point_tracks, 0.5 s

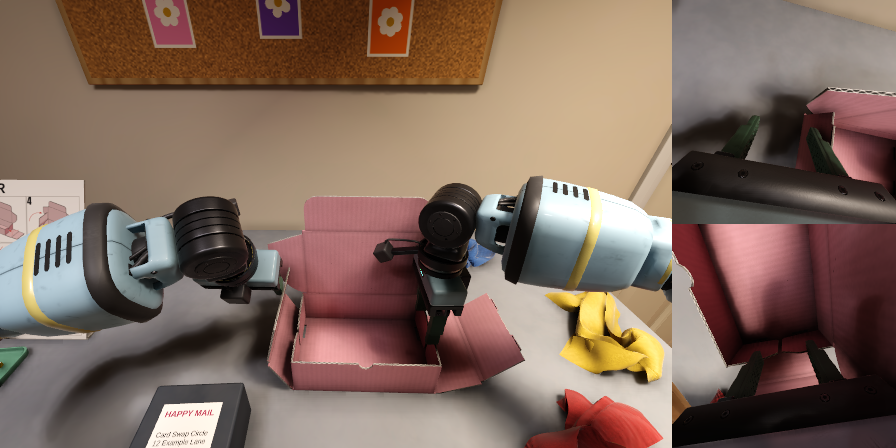R 156 164 506, 1 85 53, 0 -53 85, 60. L -137 110 512, 1 45 89, 100 2 -2, 66. Base. Head 0 31. Camera 483, 0 -85 -52
0: (438.3, 264.7, 0.443)
1: (432.3, 338.9, 0.472)
2: (420.2, 301.4, 0.540)
10: (234.3, 263.5, 0.405)
11: (280.5, 286.9, 0.511)
12: (231.0, 285.8, 0.512)
base: (0.000, 0.000, 0.000)
head: (0.000, 0.550)

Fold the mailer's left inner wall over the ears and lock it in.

0: (437.0, 269.4, 0.452)
1: (431.8, 343.0, 0.479)
2: (419.7, 305.9, 0.548)
10: (288.1, 272.1, 0.413)
11: (325.4, 293.4, 0.519)
12: (270.9, 292.1, 0.520)
